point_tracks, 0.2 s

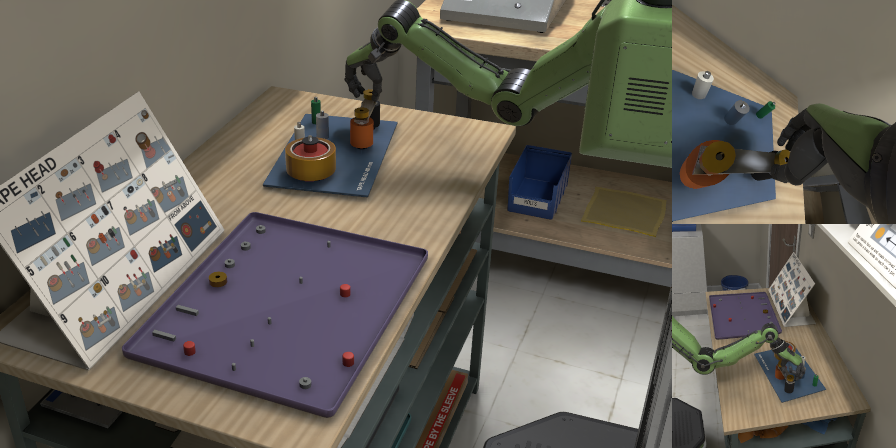R 69 -290 1978, 15 75 65, -74 -35 58, 31, tips 16 25 124, 24 71 125, 6 71 126, -10 40 66. Base. Camera 918, -2 -84 -54
0: (359.0, 44.4, 1.901)
1: (375.0, 95.1, 1.964)
2: (357.5, 89.0, 1.993)
3: (0.016, 0.025, 0.124)
4: (0.024, 0.071, 0.125)
5: (0.006, 0.071, 0.126)
6: (-0.010, 0.040, 0.066)
base: (0.000, 0.000, 0.000)

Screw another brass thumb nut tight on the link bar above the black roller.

0: (360.8, 44.2, 1.904)
1: (377.8, 94.0, 1.969)
2: (359.6, 87.8, 1.998)
3: (0.015, 0.023, 0.124)
4: (0.023, 0.070, 0.125)
6: (-0.010, 0.040, 0.065)
